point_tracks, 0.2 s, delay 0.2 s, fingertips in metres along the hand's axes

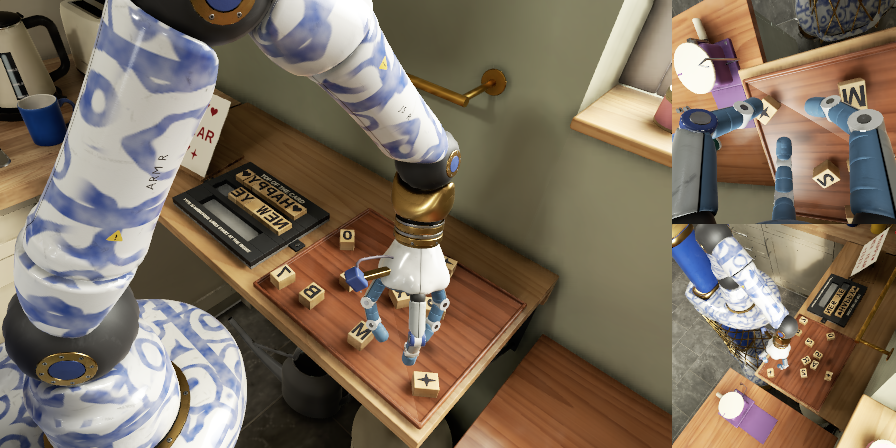R 93 156 638, -5 93 38, -3 -38 93, 48, tips 0 -32 147, 28 16 147, -28 16 147. Base. Camera 605, 4 -76 -65
0: (413.7, 258.9, 0.593)
1: (408.4, 354.4, 0.607)
2: (400.2, 324.1, 0.670)
3 thumb: (0.000, -0.032, 0.147)
4 index: (0.028, 0.016, 0.147)
5 middle: (-0.028, 0.016, 0.147)
base: (0.000, 0.000, 0.000)

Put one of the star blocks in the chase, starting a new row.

0: (445.3, 292.2, 0.572)
1: (434.7, 390.8, 0.584)
2: (427.8, 356.3, 0.647)
4 index: (0.028, 0.016, 0.146)
5 middle: (-0.028, 0.016, 0.146)
